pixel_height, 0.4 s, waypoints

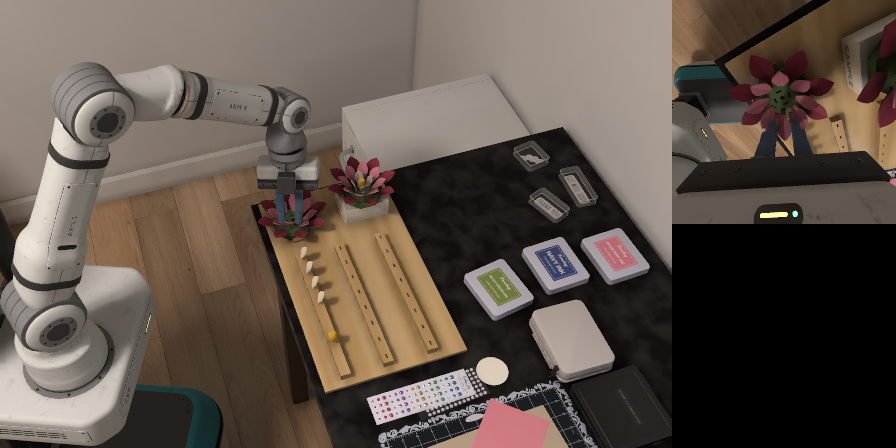R -107 1194 1032, -1 96 -26, 100 0 -4, 20. Base. Camera 1258, -1 76 65, 100 2 0

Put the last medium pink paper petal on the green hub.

R290217060502499501497 B500500500
